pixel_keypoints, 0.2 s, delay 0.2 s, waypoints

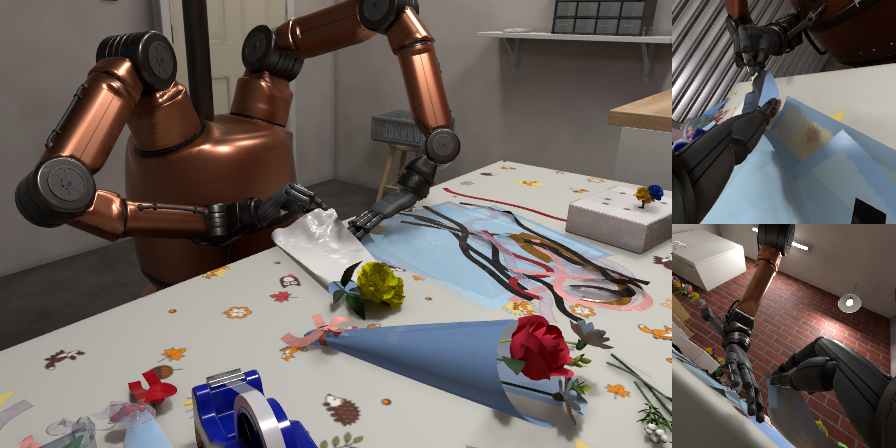R -27 -27 1050, 93 35 -4, 30 -83 -47, 0, tips 11 36 105, 14 43 105, 6 37 57, -8 35 51. L 85 41 1083, -8 95 30, 86 -8 50, 25, tips 46 -87 62, 22 -120 81, 4 -129 84, -15 -121 82. Camera 1148, 1 -94 -35

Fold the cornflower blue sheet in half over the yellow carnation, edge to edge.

R435444506489489507493477507t502509498i501492497m500500501r500500500 L549440500551528499534531502t500500500i500500499m500503505r500501501
